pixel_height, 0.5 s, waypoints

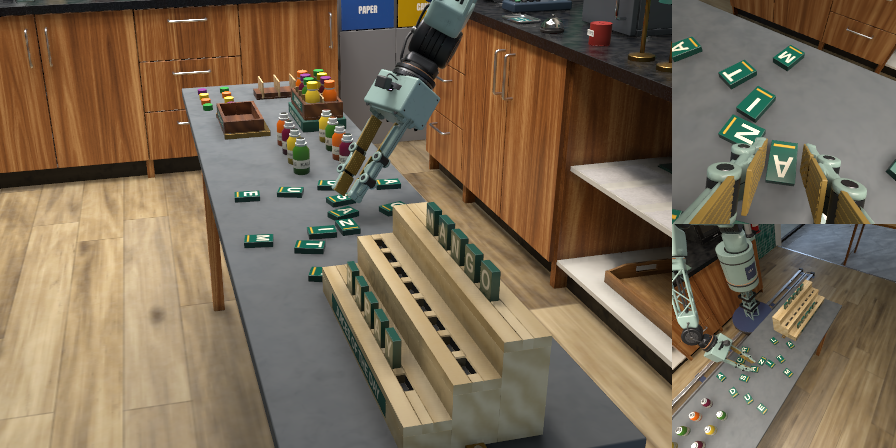R 21 579 1571, -52 77 -38, -59 0 81, 40. Camera 642, -1 39 92, 100 2 0

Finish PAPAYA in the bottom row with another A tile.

R350185061500501501500
